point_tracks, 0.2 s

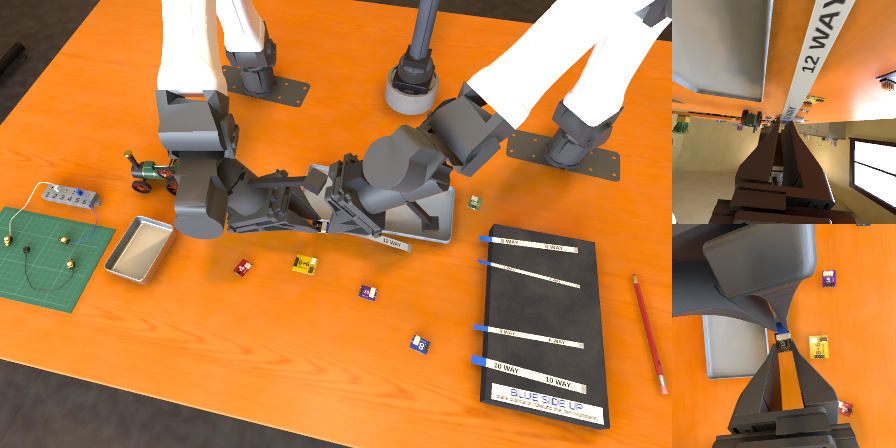R -35 -2 650, 52 46 72, -13 88 -47, 19. L 1 3 650, -78 25 57, -12 84 -53, 12. Camera 620, -1 -49 -87
0: (261.6, 179.9, 0.563)
1: (313.9, 210.6, 0.659)
2: (310.0, 232.8, 0.641)
10: (404.1, 203.2, 0.581)
11: (334.5, 233.8, 0.641)
12: (336.9, 216.3, 0.658)

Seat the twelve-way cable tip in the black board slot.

0: (261.5, 179.6, 0.563)
1: (313.6, 211.6, 0.658)
2: (310.1, 231.2, 0.642)
10: (403.2, 203.1, 0.581)
11: (333.7, 232.1, 0.642)
12: (335.9, 217.3, 0.656)
